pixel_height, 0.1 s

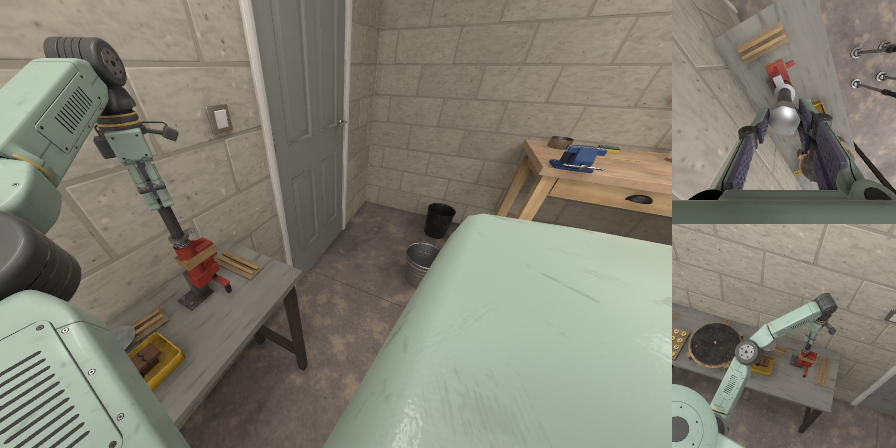R -405 244 452, 0 100 0, 62 0 -78, 36. Base. Camera 609, 0 58 82, 100 0 0

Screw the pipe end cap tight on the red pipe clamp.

R157195365500497500464 B500500500
